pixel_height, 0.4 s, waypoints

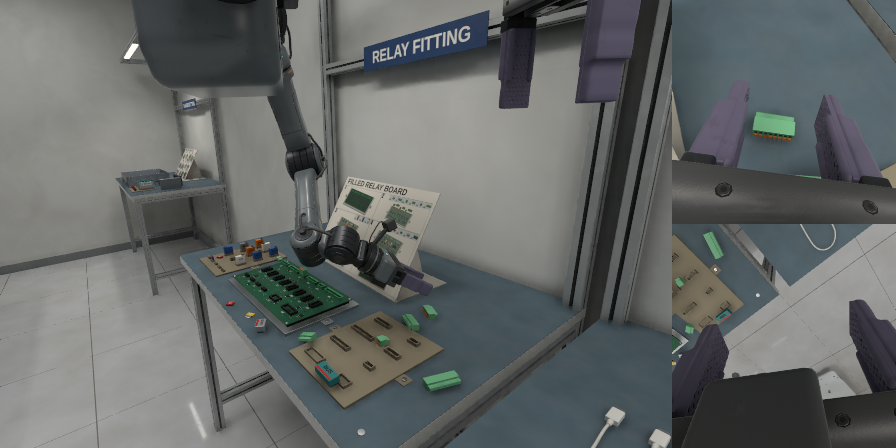R 194 -19 339, 0 100 0, 13 0 -99, 94. L 183 364 749, 86 50 8, 9 -1 -100, 51. Base. Camera 443, -1 28 96, 100 4 0

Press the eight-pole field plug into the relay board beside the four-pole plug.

L420284074501499500500 B500500500
